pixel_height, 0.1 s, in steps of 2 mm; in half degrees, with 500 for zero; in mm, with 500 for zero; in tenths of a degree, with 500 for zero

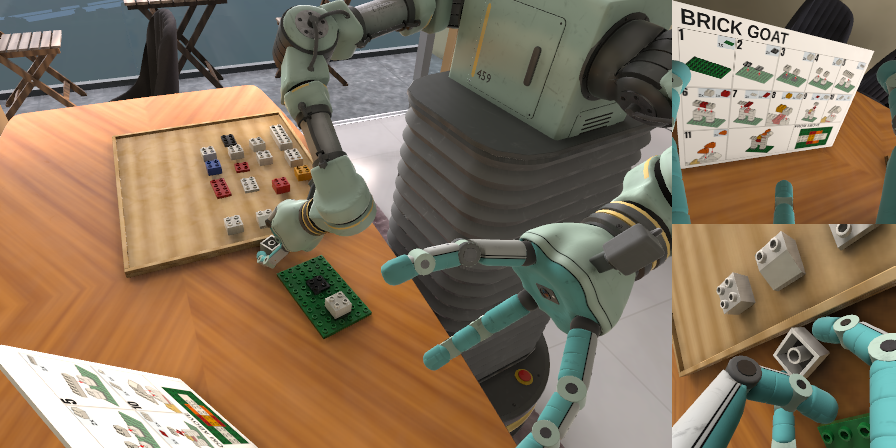R -101 574 624, -56 71 43, 56 70 -43, 48, tips 0 29 102, 29 17 147, -30 17 147. L 100 296 195, -83 39 -41, -54 -76 36, 142, tips 0 82 147, 71 -41 147, -71 -41 147. Base. Camera 1345, 3 65 76, 100 -4 0

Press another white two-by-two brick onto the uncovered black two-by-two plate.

R269239384500500500499t500500499i500500500m500500500 L450357525 B500500500
